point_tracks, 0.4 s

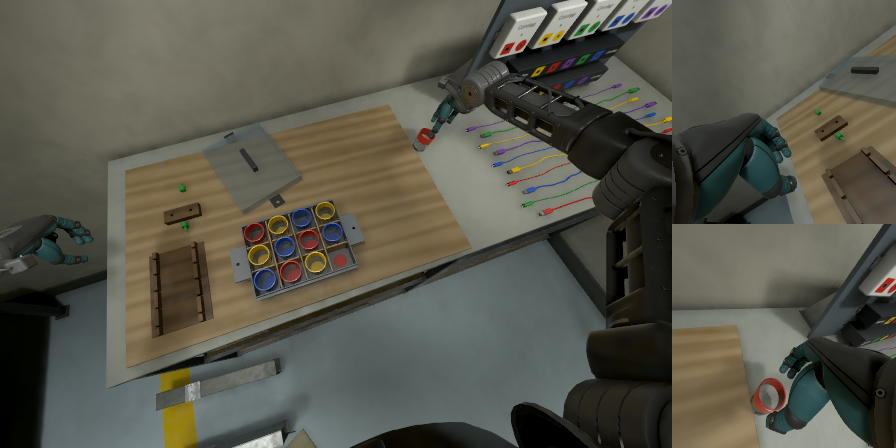R 307 -304 786, -27 47 84, 39 -74 54, 61, tips 15 9 124, 24 85 125, 6 84 126, -10 40 66. L -525 51 522, 0 41 91, 33 86 -38, 27, tips 15 -26 124, 23 -68 125, 6 -68 125, -10 -40 66. Base. Camera 698, 0 -40 -91
0: (460.3, 89.8, 0.685)
1: (431.4, 132.2, 0.764)
2: (436.0, 118.3, 0.808)
3: (0.015, 0.009, 0.124)
4: (0.024, 0.085, 0.125)
5: (0.006, 0.084, 0.126)
6: (-0.010, 0.040, 0.066)
10: (12.5, 224.3, 0.412)
11: (79.6, 258.2, 0.513)
12: (80.9, 237.5, 0.531)
13: (0.015, -0.026, 0.124)
14: (0.023, -0.068, 0.125)
15: (0.006, -0.068, 0.125)
16: (-0.010, -0.040, 0.066)
base: (0.000, 0.000, 0.000)

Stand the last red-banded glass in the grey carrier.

0: (460.9, 91.3, 0.695)
1: (432.0, 132.8, 0.775)
2: (437.2, 119.1, 0.818)
3: (0.015, 0.008, 0.124)
4: (0.024, 0.084, 0.125)
10: (12.1, 224.6, 0.412)
11: (79.4, 258.5, 0.512)
12: (80.7, 237.7, 0.531)
13: (0.015, -0.025, 0.124)
